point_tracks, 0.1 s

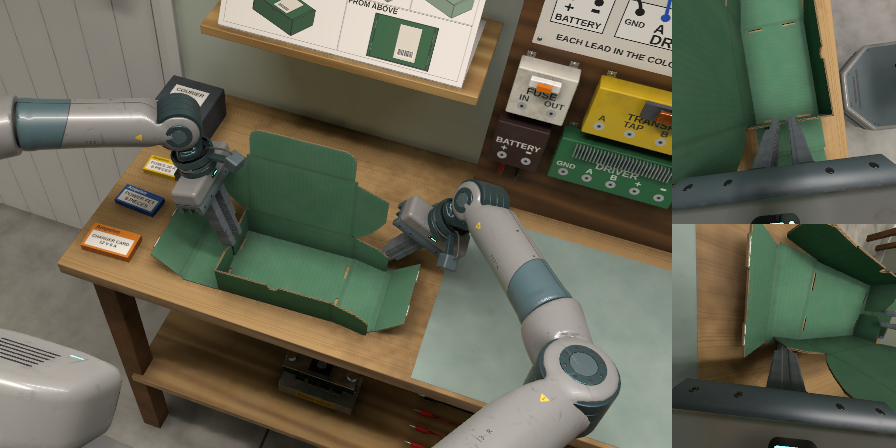R 85 60 1353, -55 35 75, -77 -55 -32, 0. L -189 17 1314, 21 67 71, -31 73 -60, 16. Base. Camera 1869, 5 -63 -78
0: (423.0, 233.3, 1.263)
1: (385.1, 258.3, 1.357)
2: (376.9, 252.5, 1.350)
10: (207.0, 184.9, 1.229)
11: (225.3, 240.0, 1.303)
12: (233.3, 225.1, 1.325)
base: (0.000, 0.000, 0.000)

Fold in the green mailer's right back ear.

0: (404.0, 250.3, 1.234)
1: (370.9, 271.0, 1.335)
2: (362.1, 265.6, 1.329)
10: (207.9, 187.9, 1.235)
11: (225.1, 243.2, 1.309)
12: (233.4, 228.0, 1.331)
